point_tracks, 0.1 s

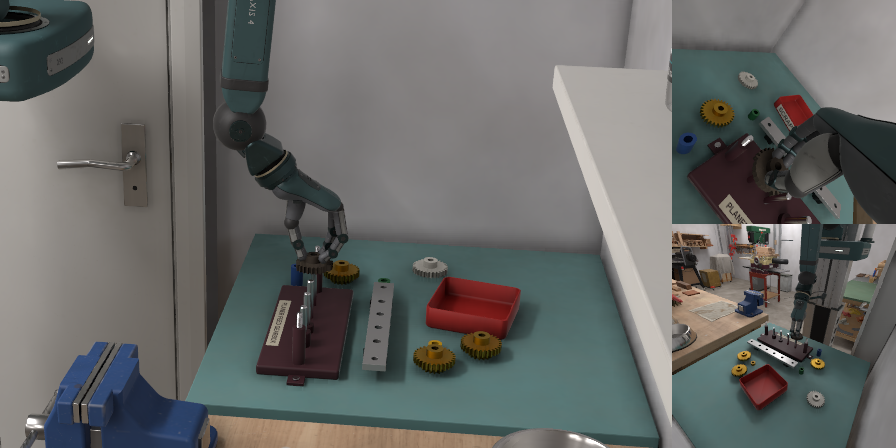R -33 42 1701, -3 93 37, 99 -1 12, 16, tips 15 29 124, 21 60 126, 4 59 125. Camera 775, 3 -93 -37
0: (315.3, 176.1, 1.657)
1: (301.7, 250.9, 1.699)
2: (325.1, 250.5, 1.703)
3: (0.015, 0.029, 0.124)
4: (0.021, 0.060, 0.126)
5: (0.004, 0.059, 0.125)

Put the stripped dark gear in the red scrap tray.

0: (321.7, 150.3, 1.642)
1: (312.8, 226.4, 1.685)
2: (326.5, 226.3, 1.687)
3: (0.018, 0.046, 0.120)
4: (0.020, 0.048, 0.122)
5: (0.004, 0.055, 0.123)
